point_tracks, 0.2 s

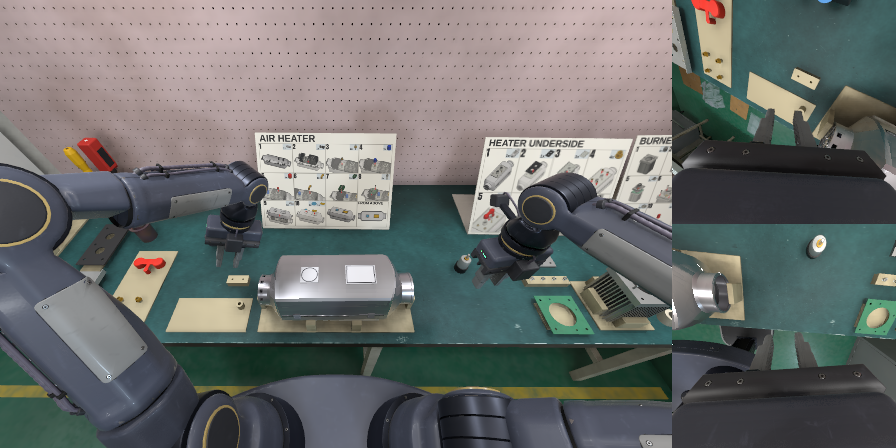R 310 115 541, 0 66 75, 99 -13 11, 30. L -259 90 634, -37 75 55, 89 11 44, 26. Base. Head 0 49. Camera 677, 0 -66 -75
0: (516.6, 244.1, 0.451)
1: (475.0, 281.1, 0.538)
2: (497.5, 277.4, 0.544)
10: (235.1, 222.7, 0.568)
11: (237.1, 260.8, 0.644)
12: (216.4, 259.8, 0.623)
base: (0.000, 0.000, 0.000)
head: (0.001, 0.851)

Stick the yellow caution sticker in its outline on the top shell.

0: (516.1, 244.1, 0.452)
1: (474.6, 281.1, 0.539)
2: (497.1, 277.4, 0.545)
10: (234.9, 225.6, 0.573)
11: (232.2, 260.2, 0.652)
12: (212.4, 255.3, 0.634)
head: (0.000, 0.851)
